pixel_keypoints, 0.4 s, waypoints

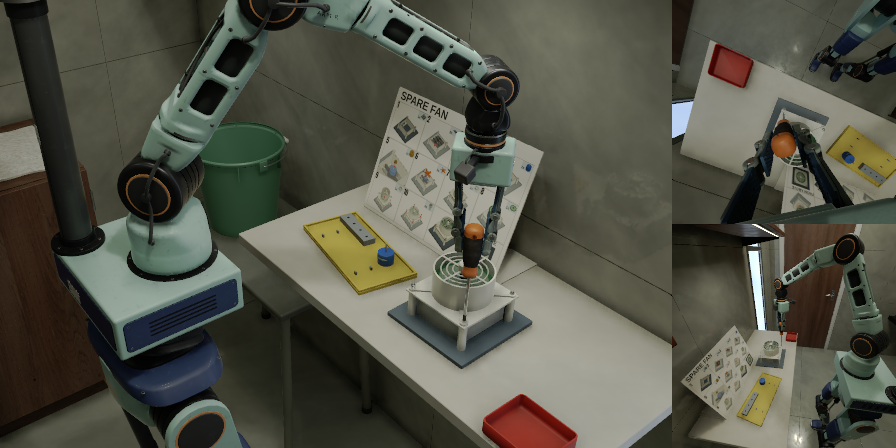R 231 26 1269, 0 84 54, -97 -13 21, 32. Base. Camera 955, 0 -84 -54

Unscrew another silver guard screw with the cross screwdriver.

R641431501639520509631527492 B500500500
